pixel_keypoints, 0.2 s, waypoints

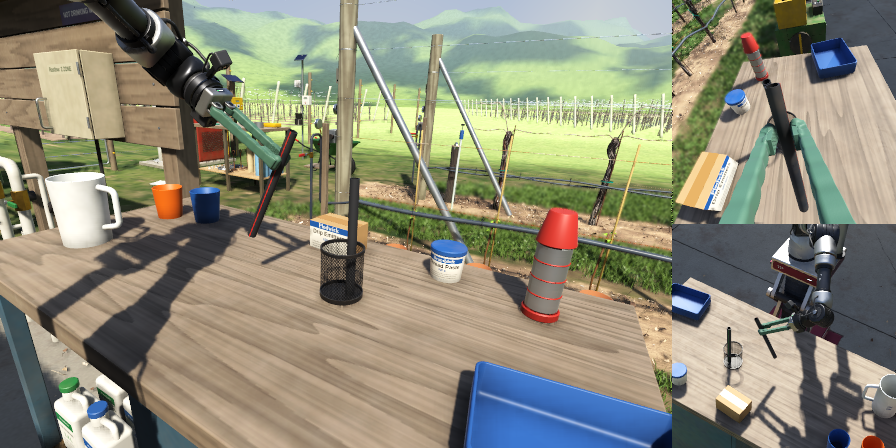R -104 -115 620, 74 67 -5, -35 32 -88, 16. Camera 345, 3 -95 -32

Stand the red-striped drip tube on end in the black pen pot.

R400331488460383472452385477
